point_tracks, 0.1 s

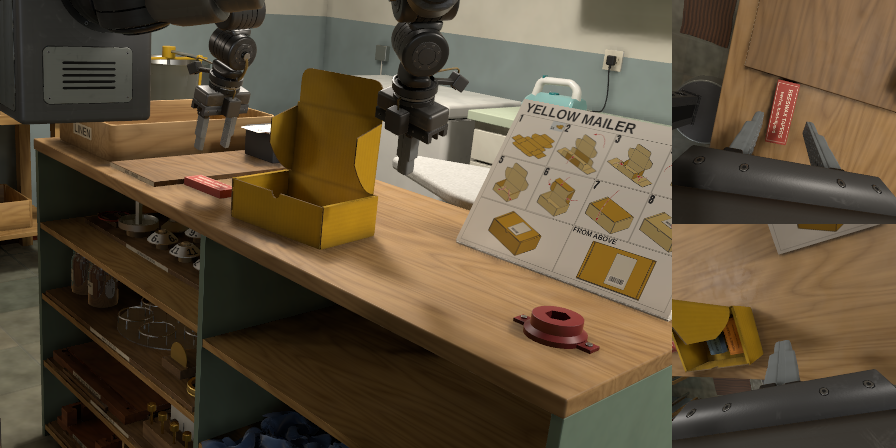R 113 -94 1327, -5 81 59, 69 45 -56, 0. L -259 -172 1714, -26 86 45, 71 -14 69, 56. Base. Camera 454, 8 -95 -29
0: (412.7, 98.5, 1.256)
1: (400.4, 162.3, 1.332)
2: (409.5, 167.4, 1.321)
10: (222.9, 87.9, 1.661)
11: (226.0, 139.7, 1.740)
12: (196.5, 142.5, 1.688)
base: (0.000, 0.000, 0.000)

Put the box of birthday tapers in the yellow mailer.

0: (412.6, 98.4, 1.256)
1: (400.4, 162.2, 1.332)
2: (409.5, 167.3, 1.321)
10: (222.6, 96.8, 1.666)
11: (225.8, 148.1, 1.746)
12: (196.3, 151.1, 1.693)
